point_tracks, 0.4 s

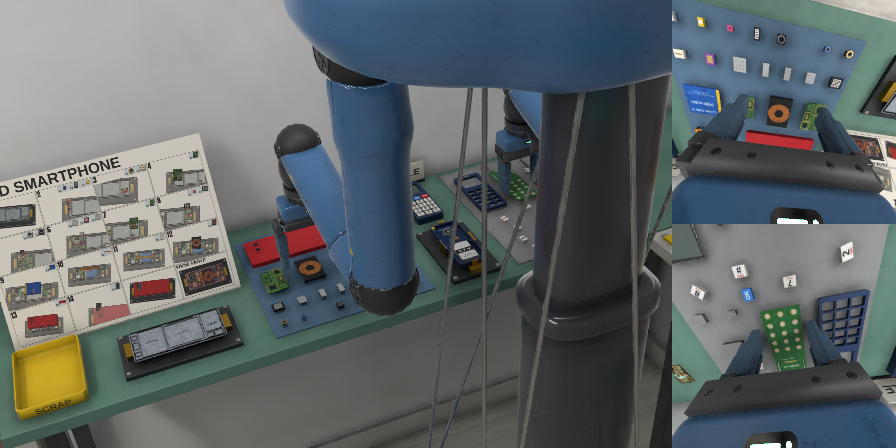R 385 -88 1778, 9 82 57, -94 27 -23, 61. L -44 51 1554, 9 82 57, -94 26 -23, 94. Base. Camera 1006, -9 -82 -57
0: (520.7, 130.4, 1.710)
1: (536.2, 175.9, 1.788)
2: (501.7, 185.9, 1.769)
10: (303.7, 196.1, 1.485)
11: (281.5, 259.4, 1.541)
12: (340.3, 242.4, 1.567)
base: (0.000, 0.000, 0.000)

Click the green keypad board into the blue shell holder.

0: (520.6, 135.0, 1.715)
1: (536.0, 180.2, 1.793)
2: (501.6, 190.1, 1.774)
10: (303.8, 196.0, 1.485)
11: (281.5, 259.4, 1.540)
12: (340.3, 242.4, 1.566)
